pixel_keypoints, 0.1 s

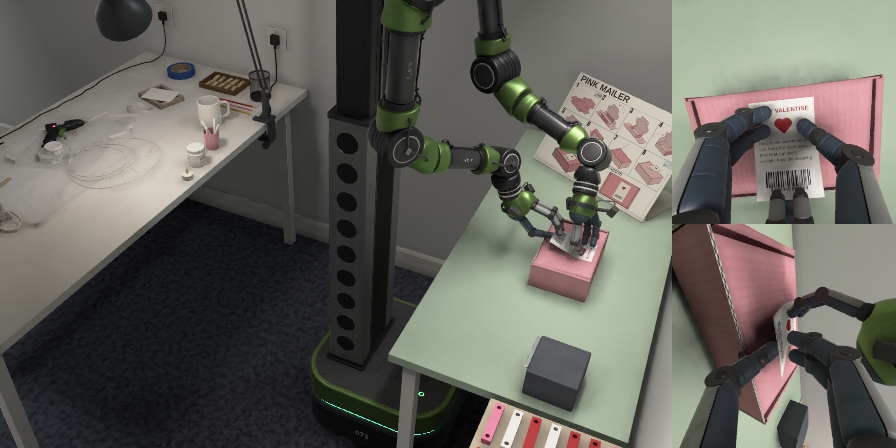R 566 20 1877, 78 62 -6, 40 -58 -71, 8, tips 0 -13 145, 12 12 147, -12 12 147. L 635 54 1852, 20 84 50, -64 50 -58, 28, tips 0 23 145, 12 -22 147, -12 -22 146. Base. Camera 2052, 0 -80 -60

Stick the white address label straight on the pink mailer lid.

R678467500711515502718504499t500495500i500502500m500502500 L743473503740541502749525504t500503501i500500500m500498501 B500500500
